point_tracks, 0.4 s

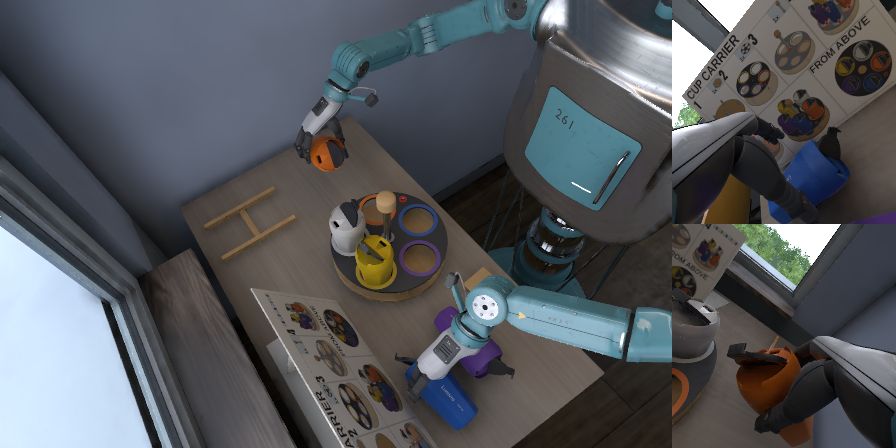R -29 -179 1115, 12 62 77, -90 40 -19, 74, tips 16 1 126, 21 91 126, 4 90 125. L 190 283 878, 14 56 81, 77 -58 26, 96, tips 15 12 123, 22 -104 125, 4 -106 125. Base. Camera 1015, -12 -54 -83
0: (315.3, 109.5, 1.022)
1: (340.2, 142.4, 1.124)
2: (305.4, 156.9, 1.106)
3: (0.016, 0.001, 0.126)
4: (0.021, 0.091, 0.126)
5: (0.004, 0.090, 0.125)
10: (436.5, 349.6, 0.781)
11: (455.5, 351.0, 0.894)
12: (412.3, 391.1, 0.863)
13: (0.015, 0.012, 0.123)
14: (0.022, -0.104, 0.125)
15: (0.004, -0.106, 0.125)
base: (0.000, 0.000, 0.000)

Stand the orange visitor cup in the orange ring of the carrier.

0: (318.3, 92.8, 1.001)
1: (346.3, 136.8, 1.072)
2: (315.0, 148.1, 1.060)
3: (0.016, 0.033, 0.125)
4: (0.020, 0.069, 0.126)
5: (0.004, 0.081, 0.124)
10: (436.8, 349.5, 0.780)
11: (455.7, 350.9, 0.893)
12: (412.5, 391.1, 0.863)
14: (0.022, -0.106, 0.125)
15: (0.005, -0.107, 0.125)
